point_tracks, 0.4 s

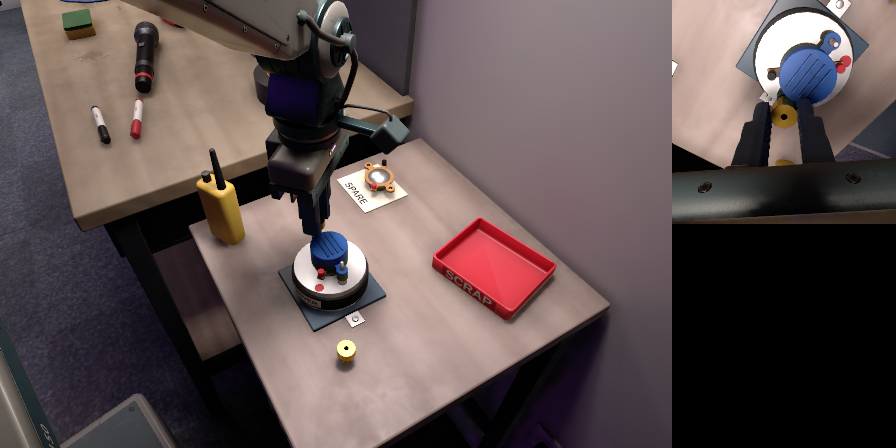R -23 -8 575, 3 69 72, -34 69 -64, 20. Base. Camera 511, -2 -69 -73
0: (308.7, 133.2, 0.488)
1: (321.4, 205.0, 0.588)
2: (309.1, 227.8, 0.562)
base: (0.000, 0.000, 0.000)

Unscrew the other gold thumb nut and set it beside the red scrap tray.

0: (307.8, 132.4, 0.486)
1: (313.6, 209.1, 0.580)
2: (315.6, 221.1, 0.567)
